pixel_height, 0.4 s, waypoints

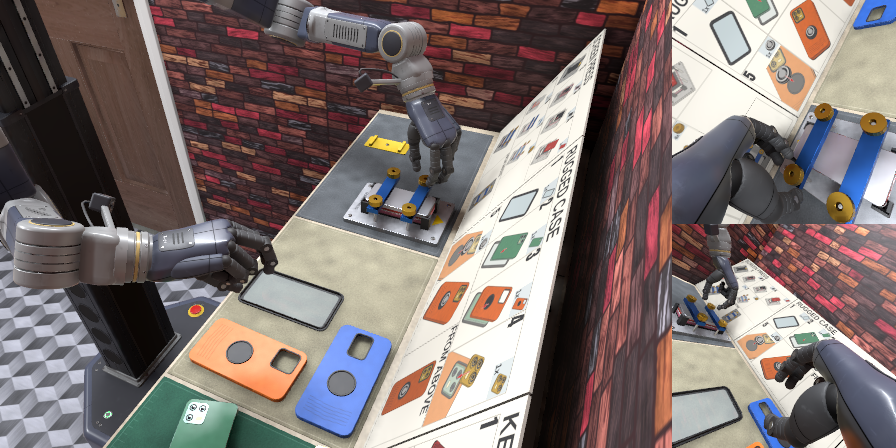R -132 492 469, 51 85 15, 81 -53 24, 37, tips 15 20 125, 24 73 125, 6 73 125, -10 40 66, -21 39 59. L 150 557 783, 0 100 1, -51 -1 86, 34, tips 15 -22 124, 24 -71 126, 7 -72 125, -10 -40 66, -22 -40 58. Base. Camera 635, -2 66 75, 100 3 0

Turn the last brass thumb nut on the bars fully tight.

R249273143500500500499t500500500r500501500l500500500 L425172075499438499499t499499500i500500499m500500499r500500500l501501501 B500500500
